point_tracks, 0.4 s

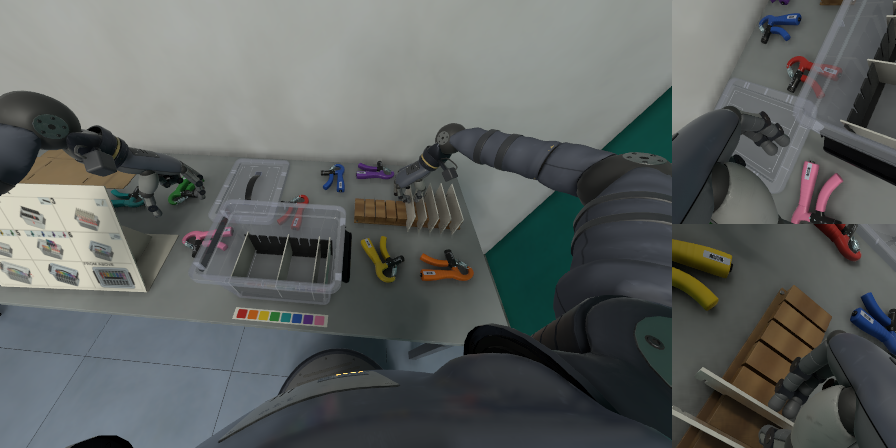R 235 -78 730, 25 59 77, -97 8 25, 10, tips 15 21 124, 20 45 120, 4 46 118, -10 40 66, -21 39 59. L -351 -50 502, -12 70 71, -61 51 -61, 75, tips 15 -2 124, 24 -92 125, 6 -92 125, -10 -40 66, -21 -39 59. Base. Camera 620, 0 -59 -81
0: (407.1, 170.6, 0.638)
1: (411.9, 198.4, 0.727)
2: (402.2, 199.4, 0.734)
3: (0.015, 0.021, 0.124)
4: (0.020, 0.045, 0.120)
5: (0.004, 0.046, 0.118)
6: (-0.010, 0.040, 0.066)
7: (-0.021, 0.039, 0.059)
10: (154.0, 151.3, 0.417)
11: (154.9, 210.9, 0.473)
12: (198.9, 191.7, 0.531)
13: (0.015, -0.002, 0.124)
14: (0.024, -0.092, 0.125)
15: (0.006, -0.092, 0.125)
16: (-0.010, -0.040, 0.066)
17: (-0.021, -0.039, 0.059)
base: (0.000, 0.000, 0.000)

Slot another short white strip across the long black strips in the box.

0: (407.3, 170.5, 0.638)
1: (411.4, 198.5, 0.727)
2: (403.0, 199.3, 0.733)
3: (0.013, 0.027, 0.126)
5: (0.004, 0.047, 0.118)
6: (-0.010, 0.041, 0.066)
7: (-0.021, 0.039, 0.060)
10: (154.0, 151.3, 0.417)
11: (155.0, 210.9, 0.473)
12: (198.8, 191.7, 0.531)
13: (0.015, -0.002, 0.125)
14: (0.023, -0.091, 0.126)
17: (-0.021, -0.039, 0.060)
